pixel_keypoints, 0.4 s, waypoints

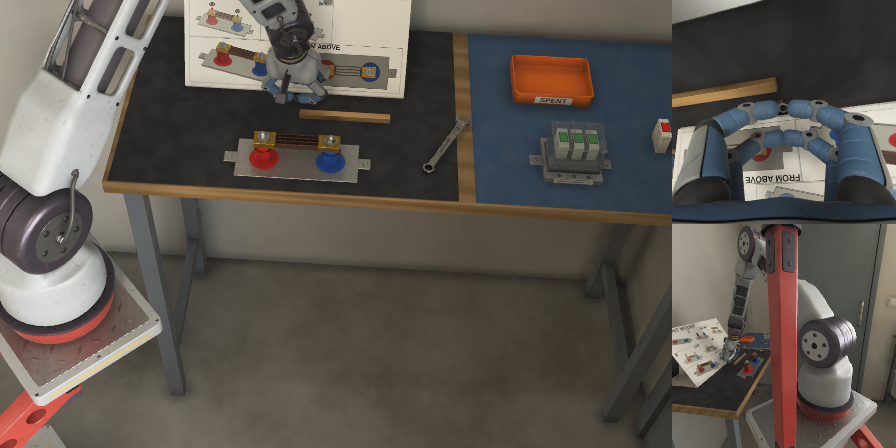R -70 -248 1728, 4 33 94, -98 -18 11, 7, tips 18 -12 131, 18 11 131, -18 5 130, -18 -7 130. Base. Camera 2095, 3 -62 -78

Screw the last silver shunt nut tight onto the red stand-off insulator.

R444240476459306471451299473t500503498i500495498m500495497r500505497
